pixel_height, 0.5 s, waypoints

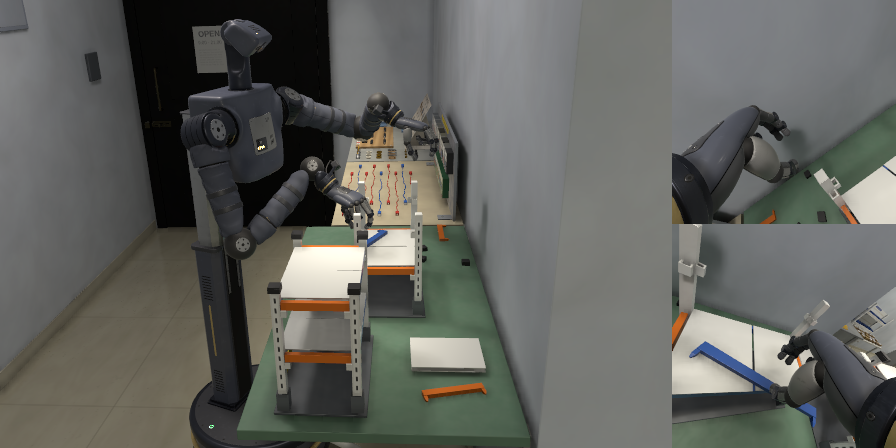R 47 665 1721, 22 98 -4, 84 -21 -50, 40, tips 15 19 124, 24 75 125, 6 74 125, -10 40 66, -21 39 60. L 259 499 1890, 22 94 -25, -93 29 25, 40, tips 15 -20 124, 23 -74 125, 6 -74 125, -10 -40 66, -22 -39 60. Base. Camera 903, -1 36 93, 100 4 0

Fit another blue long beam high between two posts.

R362243172506506526501t500500500i500500500m500500500r500500499l501500499 L422153404500500500499t500500500i500501501m500500500r500500500l500500500 B500500500
